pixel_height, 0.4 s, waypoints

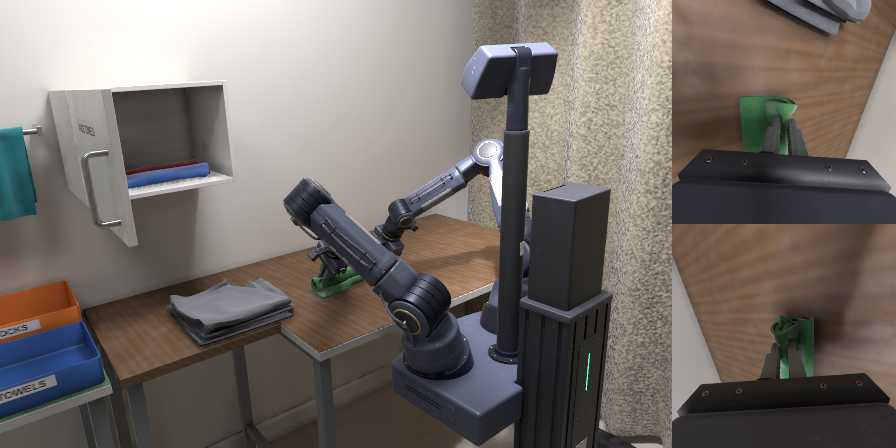R 109 618 1639, -31 84 44, 48 54 -69, 10. L -74 616 1507, -32 84 45, -49 -55 68, 10. Base. Camera 665, -2 28 96, 100 6 0

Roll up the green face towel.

R378259048523500515498 L324276050522499516498 B500500500
